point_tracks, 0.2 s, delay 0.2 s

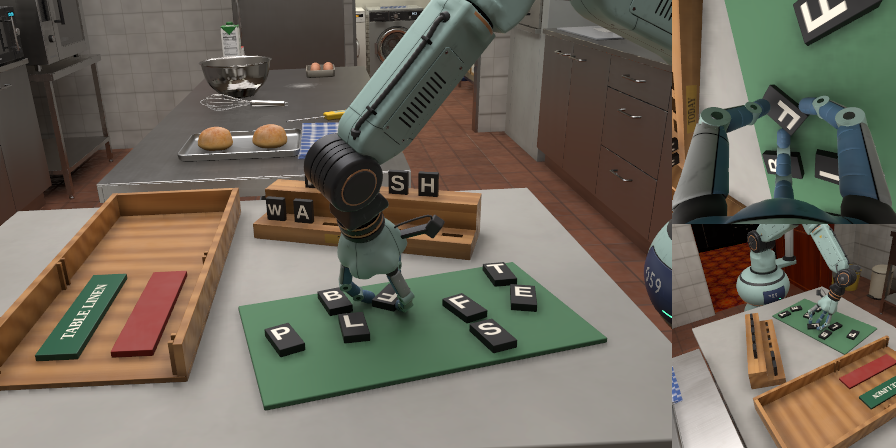R 77 99 952, 27 64 72, -40 75 -52, 40, tips 0 -26 146, 25 14 147, -25 14 147. Base. Camera 481, -4 -93 -37
0: (367.7, 239.4, 0.865)
1: (394.1, 273.8, 0.967)
2: (379.6, 306.4, 0.936)
3: (0.000, -0.026, 0.146)
4: (0.025, 0.014, 0.147)
5: (-0.025, 0.014, 0.147)
base: (0.000, 0.000, 0.000)

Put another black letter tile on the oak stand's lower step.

0: (368.5, 231.1, 0.864)
1: (393.9, 268.4, 0.964)
2: (380.2, 298.4, 0.935)
3: (0.000, -0.026, 0.147)
4: (0.022, 0.013, 0.147)
5: (-0.022, 0.013, 0.146)
